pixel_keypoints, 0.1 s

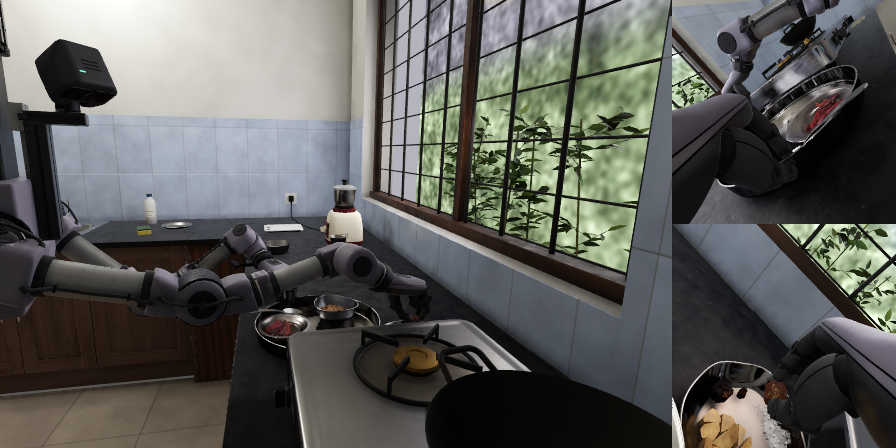R 184 219 893, 32 92 24, 84 -39 37, 17, tips 15 31 124, 22 64 125, 5 63 125, -12 43 55, -28 40 50. L -154 224 1070, 29 95 -14, -62 30 73, 0, tips 15 -42 124, 21 -54 126, 5 -55 126, -12 -57 122, -29 -50 109. Base. Camera 454, 1 -98 -19

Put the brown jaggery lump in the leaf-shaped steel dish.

R563577506574646509581640502t502517495i499490497m500493497r500499500l500500500 L434556500443617500447615500t503481492i499512495m500507497r500503499l497500500 B500500500
